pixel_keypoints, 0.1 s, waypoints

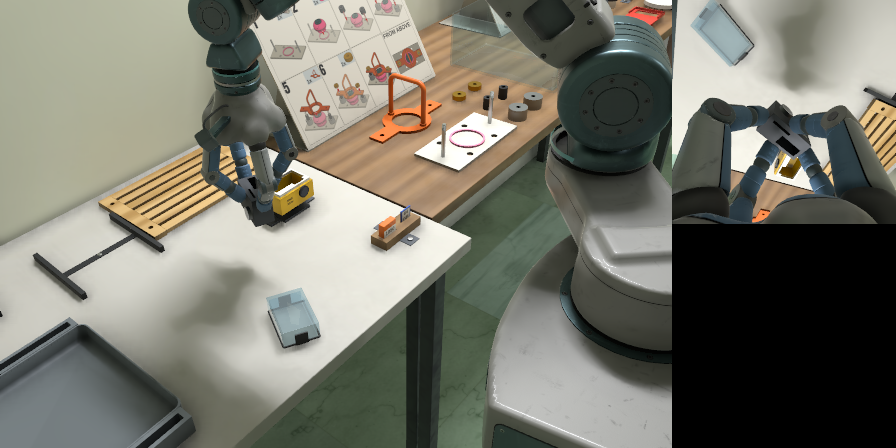R -117 -53 940, 5 78 62, -43 -55 72, 56, tips 0 -37 157, 22 0 156, 0 38 157, -22 0 156. Base. Camera 648, -6 -80 -60

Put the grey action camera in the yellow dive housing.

R412321518436442531409417508t500515495i484500492m500475490r517500491 B501500500
